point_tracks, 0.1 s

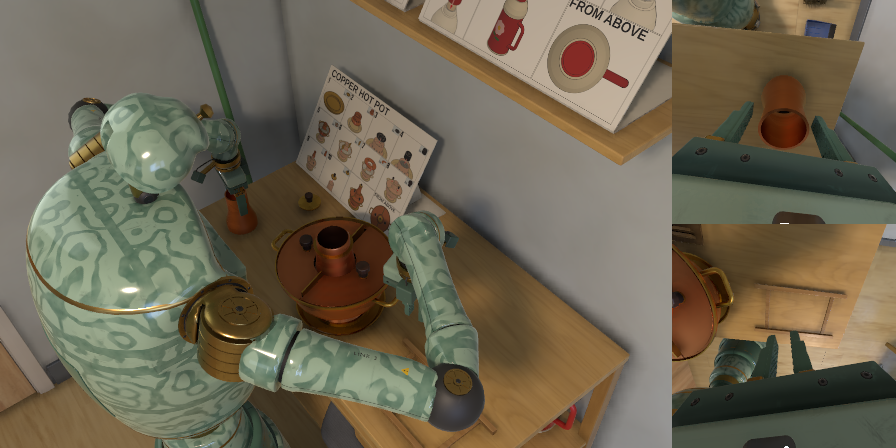R 150 162 1309, 8 69 72, 82 37 -44, 19. L -253 -62 1792, 8 69 72, -46 -62 64, 82. Base. Camera 1309, -7 -69 -72
0: (415.5, 268.9, 1.223)
1: (406.4, 305.7, 1.318)
2: (424.5, 314.4, 1.301)
10: (226.8, 163.3, 1.706)
11: (228.4, 187.1, 1.825)
12: (243.1, 210.8, 1.760)
base: (0.000, 0.000, 0.000)

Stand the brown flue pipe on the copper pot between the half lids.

0: (415.6, 269.0, 1.223)
1: (406.5, 305.8, 1.318)
2: (424.5, 314.5, 1.301)
10: (226.9, 163.3, 1.707)
11: (231.4, 191.6, 1.813)
12: (240.3, 206.0, 1.773)
